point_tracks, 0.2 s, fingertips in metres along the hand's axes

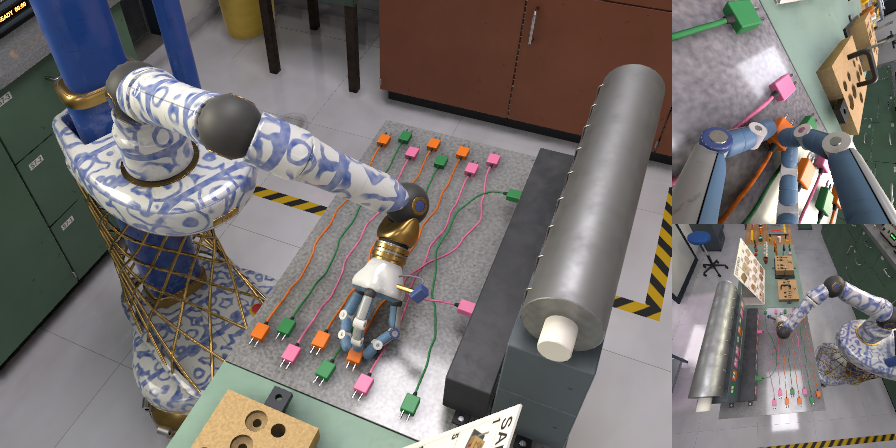R 37 203 1089, -33 94 -8, -92 -34 -18, 10, tips 0 -17 147, 2 1 140, -12 14 146. Base. Camera 1754, -6 -68 -73
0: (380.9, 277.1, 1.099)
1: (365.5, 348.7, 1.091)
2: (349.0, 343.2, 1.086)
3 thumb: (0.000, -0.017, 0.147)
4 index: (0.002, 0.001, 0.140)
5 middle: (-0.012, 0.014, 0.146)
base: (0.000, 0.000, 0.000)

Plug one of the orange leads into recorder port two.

0: (381.7, 271.9, 1.091)
1: (363.5, 343.0, 1.083)
2: (352.3, 339.3, 1.079)
3 thumb: (0.000, -0.004, 0.140)
4 index: (-0.003, -0.001, 0.137)
5 middle: (0.003, -0.002, 0.136)
